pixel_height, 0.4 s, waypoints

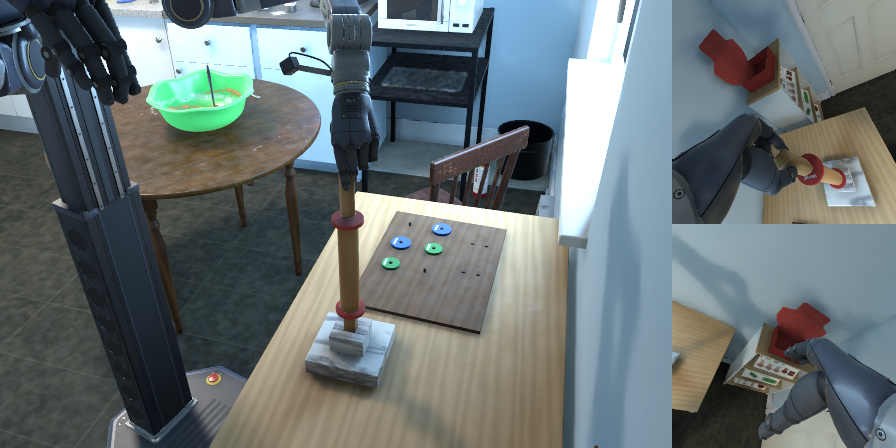R -264 215 605, 0 100 0, 84 0 -54, 96, tips 15 -12 123, 21 106 124, 4 106 125, -13 107 122, -28 104 102. L -4 513 895, 0 100 0, -1 0 100, 10, tips 16 -29 124, 15 -63 125, 7 -44 67, -10 -40 59, -21 -40 54. Base. Camera 933, -2 56 83, 100 4 0

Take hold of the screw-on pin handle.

R087075719500500500500 L345177421500583500490t501486496i502514496m500500496r500499498l500499497 B500500500
